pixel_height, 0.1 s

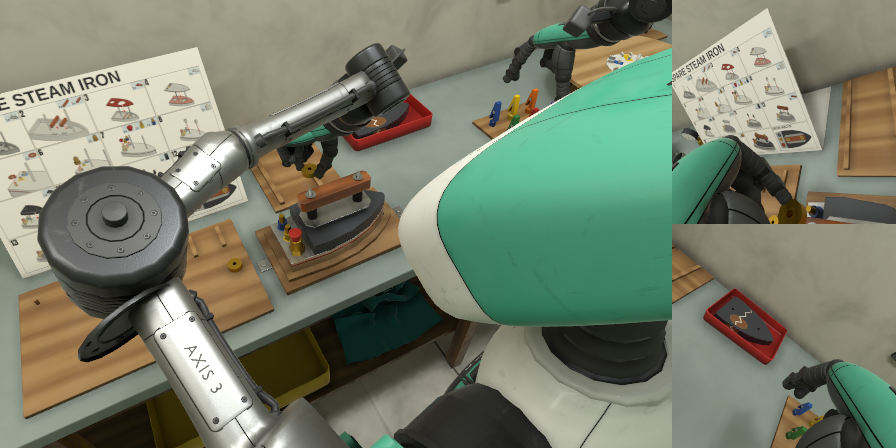R 322 413 653, 0 100 1, -45 -1 89, 96, tips 15 -12 123, 24 106 124, 6 106 125, -10 40 66, -21 39 59. L -51 467 536, -4 100 3, 88 5 -47, 9, tips 15 -30 124, 15 -63 125, 7 -45 63, -10 -42 56, -22 -41 51. Base. Camera 655, -1 75 67, 100 2 0

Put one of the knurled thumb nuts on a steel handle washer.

R536091242500500500500t501499500m500500500r500500500l500499500 L339157188500485500491t502484495i503516495m500500500r500500500l500500500 B500500500
